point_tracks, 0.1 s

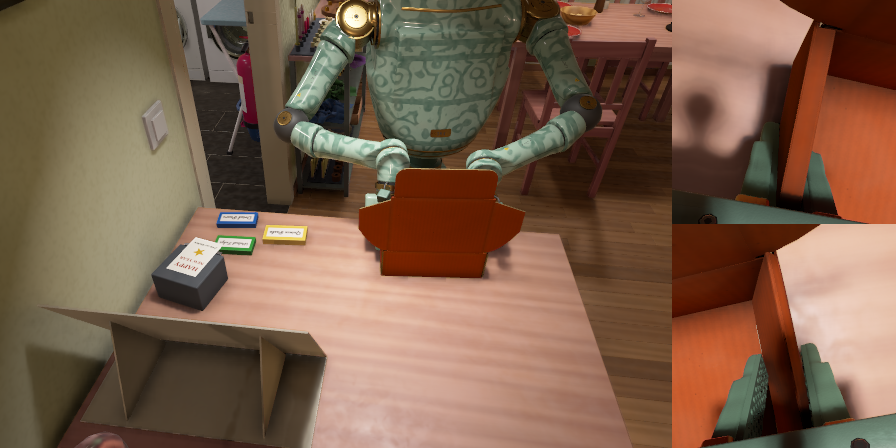R 121 51 1187, -5 97 22, -100 -5 2, 26. L 343 75 1188, 0 97 26, -100 -1 6, 9. Base. Camera 826, -1 -78 -63
0: (388.3, 195.2, 1.160)
1: (394.4, 244.5, 1.187)
2: (375.2, 243.5, 1.187)
10: (480.0, 205.9, 1.157)
11: (470.2, 254.0, 1.189)
12: (482.5, 254.2, 1.187)
base: (0.000, 0.000, 0.000)

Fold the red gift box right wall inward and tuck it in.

0: (388.1, 198.4, 1.165)
1: (392.4, 247.3, 1.193)
2: (375.5, 246.2, 1.194)
10: (478.0, 207.8, 1.165)
11: (469.6, 256.0, 1.193)
12: (481.2, 256.1, 1.192)
